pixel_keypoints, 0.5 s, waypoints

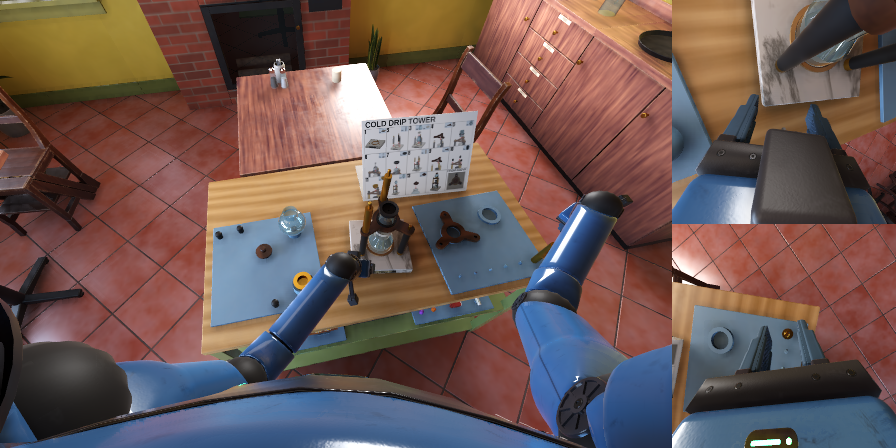R 679 22 841, 42 26 87, 52 71 -47, 38. L 76 135 921, 29 13 95, 95 6 -30, 69. Base. Head 3 57. Camera 917, 0 -54 -84

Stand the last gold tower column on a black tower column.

R730512573712515562728536564 L514563500 B500500500 E500500
